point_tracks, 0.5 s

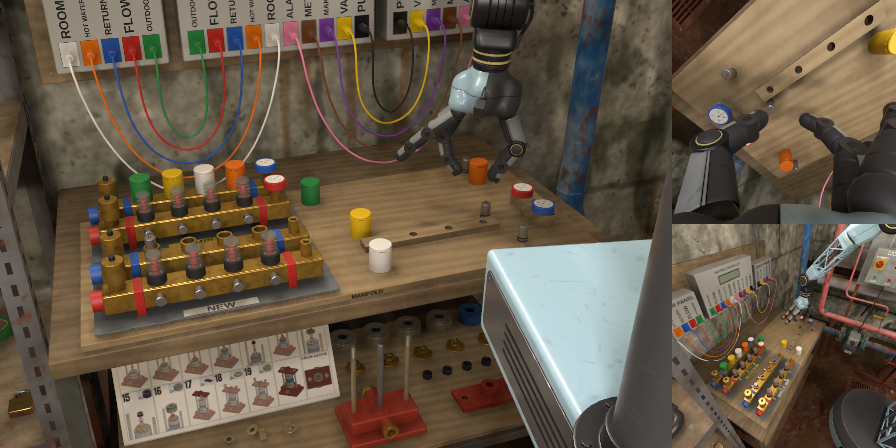R 240 -99 1238, -3 87 49, -94 -19 28, 42, tips 0 -34 176, 30 124 157, 0 31 178, -30 122 159. Camera 630, -2 -88 -48
0: (484.2, 98.9, 1.178)
1: (492.6, 168.7, 1.229)
2: (456.8, 162.5, 1.246)
3: (0.000, -0.034, 0.176)
4: (0.030, 0.124, 0.157)
5: (0.000, 0.031, 0.178)
6: (-0.030, 0.122, 0.159)

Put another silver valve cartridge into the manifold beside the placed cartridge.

0: (497.4, 114.3, 1.200)
1: (505.5, 181.5, 1.253)
2: (469.9, 176.7, 1.266)
3: (0.000, -0.033, 0.176)
4: (0.030, 0.124, 0.158)
5: (0.000, 0.032, 0.178)
6: (-0.030, 0.125, 0.156)
